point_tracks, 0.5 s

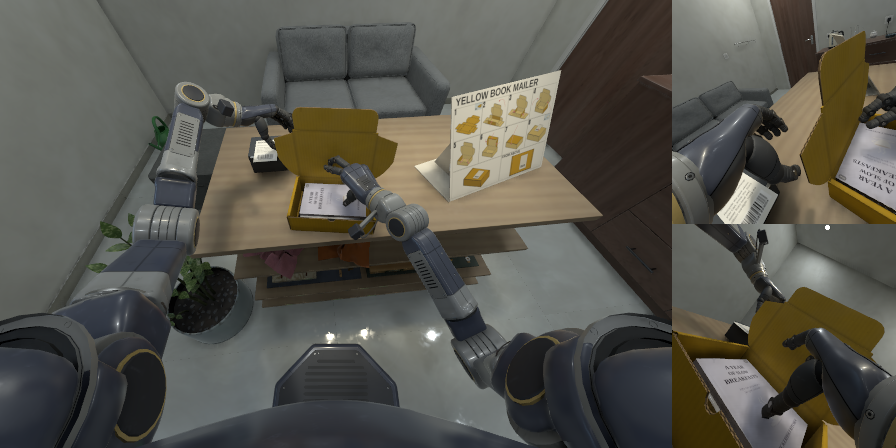R 4 -111 627, -43 -7 90, -41 -88 -26, 96, tips 15 -12 123, 23 102 126, 7 106 126, -10 40 66, -22 39 59. L -145 -250 658, 52 52 67, -59 79 -15, 58, tips 15 -9 124, 21 -81 125, 4 -82 125, -13 -83 121, -28 -83 109. Base. Head 0 54. Camera 553, 0 -58 -82
0: (358.9, 178.9, 0.519)
1: (344.7, 202.2, 0.642)
2: (328.0, 163.9, 0.612)
3: (0.015, -0.012, 0.123)
4: (0.023, 0.102, 0.126)
5: (0.007, 0.106, 0.126)
6: (-0.010, 0.040, 0.066)
7: (-0.022, 0.039, 0.059)
10: (254.4, 101.7, 0.577)
11: (277.3, 147.7, 0.652)
12: (293.9, 128.4, 0.664)
13: (0.015, -0.009, 0.124)
14: (0.021, -0.081, 0.125)
15: (0.004, -0.082, 0.125)
16: (-0.013, -0.083, 0.121)
17: (-0.028, -0.083, 0.109)
base: (0.000, 0.000, 0.000)
head: (0.000, 0.951)

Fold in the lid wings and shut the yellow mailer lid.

0: (358.9, 178.8, 0.519)
1: (344.7, 202.1, 0.642)
2: (328.0, 163.9, 0.612)
3: (0.015, -0.011, 0.123)
4: (0.023, 0.105, 0.124)
5: (0.007, 0.105, 0.125)
7: (-0.021, 0.039, 0.059)
10: (259.0, 103.2, 0.573)
11: (282.2, 148.7, 0.648)
12: (297.6, 130.7, 0.659)
13: (0.015, -0.013, 0.124)
14: (0.021, -0.080, 0.125)
15: (0.004, -0.079, 0.125)
16: (-0.013, -0.081, 0.121)
17: (-0.027, -0.083, 0.109)
